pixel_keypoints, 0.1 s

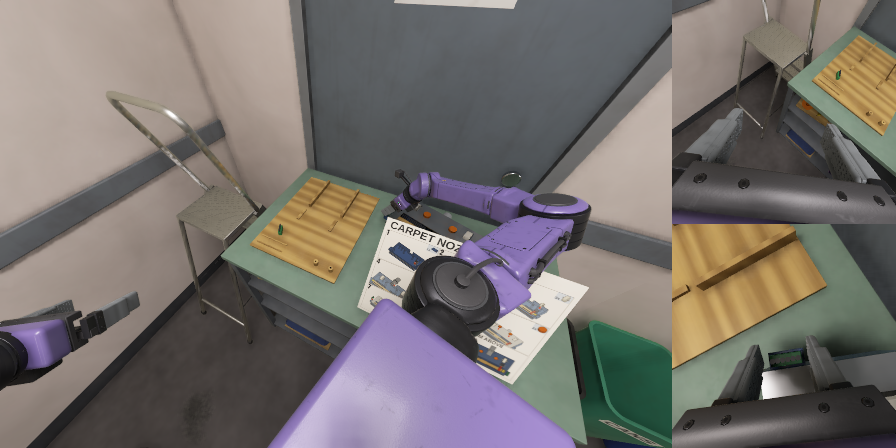R 215 -64 895, -37 29 89, 70 -54 47, 52. L -406 140 381, -11 -11 99, 99 -11 10, 94. Base. Head -49 49. Camera 707, 0 -66 -75

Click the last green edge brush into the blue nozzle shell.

R572457500547482499558468500 L167693501 B500500500
